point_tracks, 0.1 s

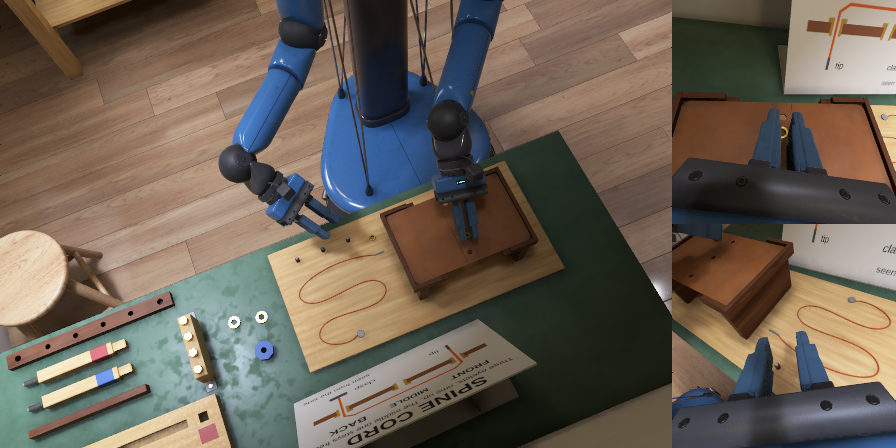R -18 5 1347, 78 55 29, -48 83 -28, 28. L 260 17 1292, 22 95 23, -98 22 2, 13. Base. Camera 1375, -10 -37 -92
0: (279.3, 192.5, 1.312)
1: (332.0, 215.8, 1.354)
2: (320.7, 235.3, 1.341)
10: (456.1, 172.6, 1.264)
11: (458.7, 233.2, 1.292)
12: (475.0, 229.6, 1.292)
base: (0.000, 0.000, 0.000)

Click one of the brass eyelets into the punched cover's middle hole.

0: (279.4, 192.6, 1.312)
1: (332.0, 215.9, 1.354)
2: (320.7, 235.4, 1.341)
10: (456.9, 176.9, 1.264)
11: (462.7, 236.7, 1.292)
12: (472.6, 234.5, 1.292)
